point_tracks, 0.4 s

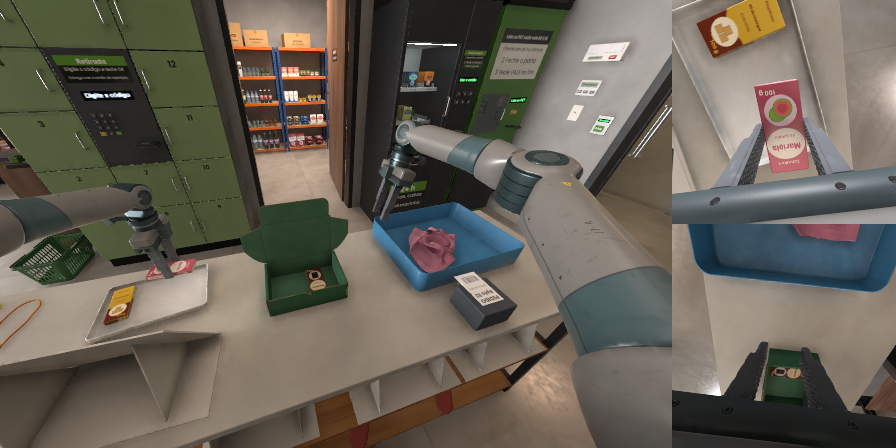R 151 -38 763, -26 86 43, 29 50 -82, 46. L -538 142 733, 0 82 57, -25 -55 80, 55. Base. Camera 620, 0 -83 -56
0: (392.6, 178.4, 0.711)
1: (375.2, 207.4, 0.790)
2: (383.9, 216.4, 0.736)
10: (154.2, 237.6, 0.665)
11: (174.5, 258.7, 0.763)
12: (166.8, 274.9, 0.703)
base: (0.000, 0.000, 0.000)

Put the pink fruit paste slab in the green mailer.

0: (392.6, 178.5, 0.712)
1: (375.2, 207.5, 0.791)
2: (383.9, 216.5, 0.737)
10: (176.5, 241.1, 0.616)
11: (199.2, 264.4, 0.710)
12: (184.1, 280.0, 0.657)
